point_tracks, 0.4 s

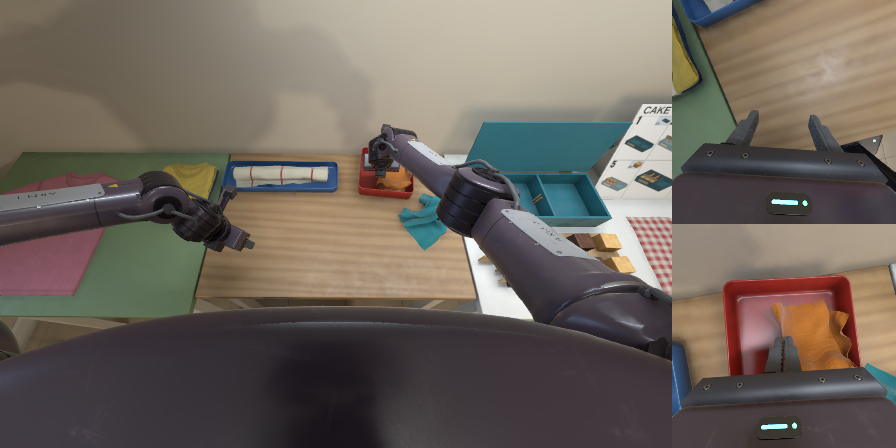R 159 -190 903, 18 2 98, 98 7 -18, 3. L -264 38 696, 0 22 98, 90 42 -10, 72. Base. Head 0 62. Camera 756, 0 -47 -88
0: (380.4, 159.7, 0.785)
1: (377.5, 168.4, 0.905)
2: (384.0, 168.6, 0.901)
10: (216.4, 228.5, 0.579)
11: (251.3, 244.7, 0.692)
12: (221.6, 230.1, 0.701)
base: (0.000, 0.000, 0.000)
head: (0.000, 1.082)

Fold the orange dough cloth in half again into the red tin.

0: (372.2, 162.8, 0.799)
1: (371.8, 170.6, 0.918)
2: (377.6, 170.7, 0.914)
10: (216.2, 228.6, 0.579)
11: (251.2, 244.8, 0.692)
12: (221.5, 230.1, 0.701)
head: (-0.001, 1.081)
